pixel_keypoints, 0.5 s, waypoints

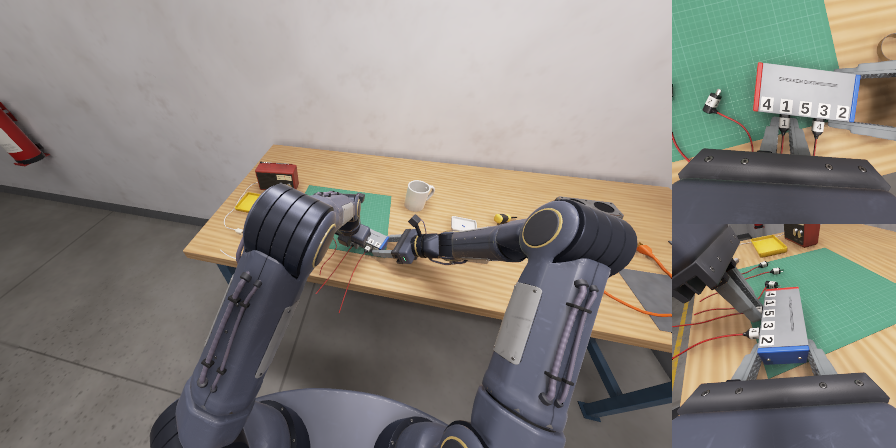R 148 72 803, -72 6 69, 53 -60 60, 61. L 58 63 797, 17 46 87, 85 37 -37, 14. Camera 636, 0 -71 -71

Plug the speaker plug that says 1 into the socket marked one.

R577530501539540507548519499 L512503498519529502514526496
